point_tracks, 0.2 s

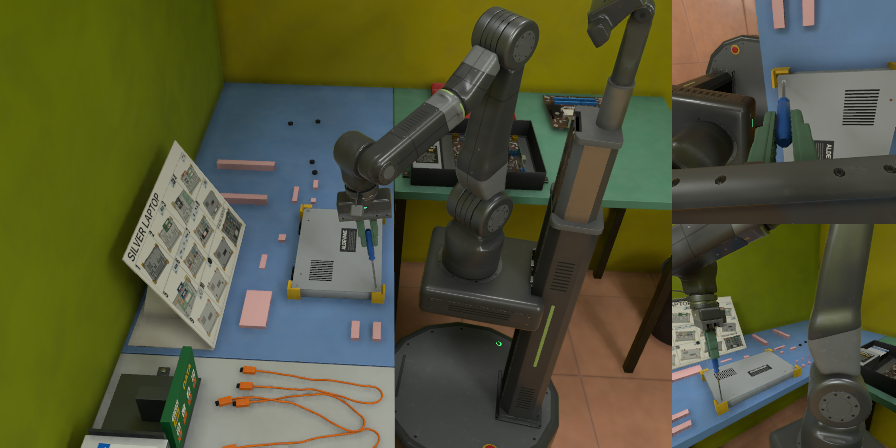R 73 34 1475, 14 78 61, -99 8 12, 13. Base. Camera 1151, 0 -76 -65
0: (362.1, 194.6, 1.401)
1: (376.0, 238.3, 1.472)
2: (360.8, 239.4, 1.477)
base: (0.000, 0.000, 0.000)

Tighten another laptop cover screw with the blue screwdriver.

0: (362.5, 194.0, 1.399)
1: (374.2, 239.0, 1.469)
2: (363.4, 237.9, 1.477)
